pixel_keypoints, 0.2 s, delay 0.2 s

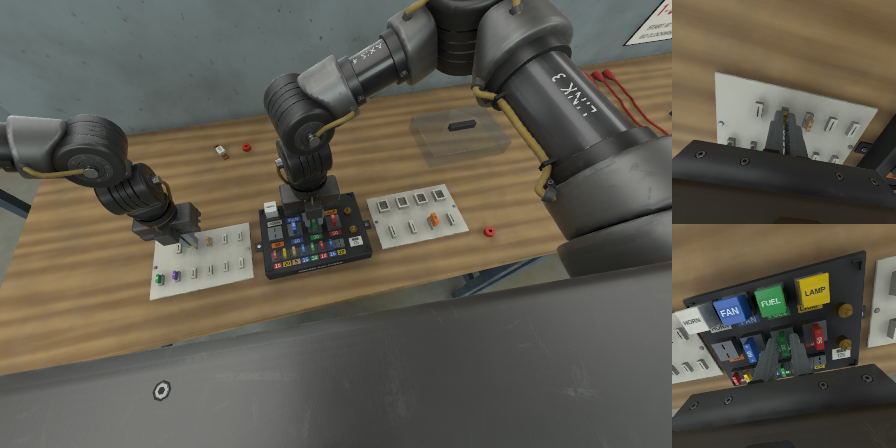R -51 -10 611, 0 48 88, 97 -20 11, 18. L -343 41 630, 0 48 88, 98 -20 11, 4. Base. Camera 603, 0 -48 -88

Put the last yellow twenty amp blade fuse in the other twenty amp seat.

R476429442 L319472442354514452347516453 B500500500
